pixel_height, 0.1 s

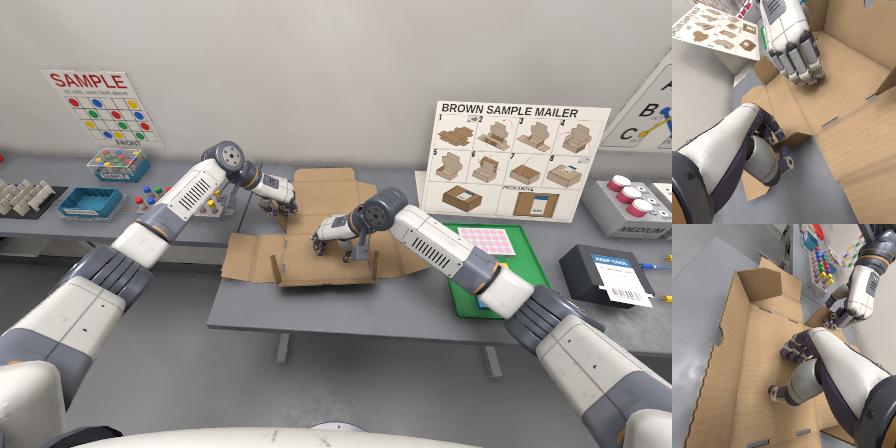R -7 602 403, 0 100 0, -93 0 35, 52, tips 15 14 125, 21 81 125, 4 80 125, -12 81 121, -28 83 109. L -144 586 519, 0 100 7, -100 1 -8, 0, tips 18 -36 106, 19 -52 107, 6 -44 70, -10 -40 62, -21 -40 55. Base. Head 3 50. Camera 620, 0 77 64, 100 0 0

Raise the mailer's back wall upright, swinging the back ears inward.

R333257004500500500497t499503501i500500500m499500501r500500500 L282216040499500500500t501491496i502508496m500500498r500500497l500500498 B500500500
